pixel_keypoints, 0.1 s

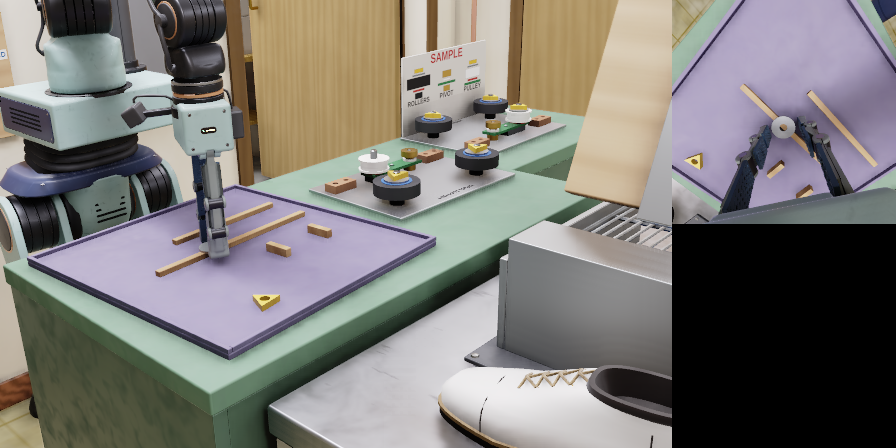R -163 14 1041, 4 93 36, -34 -33 88, 49. Base. Camera 417, -4 -93 -36

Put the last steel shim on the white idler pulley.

R368384499380525507373505492
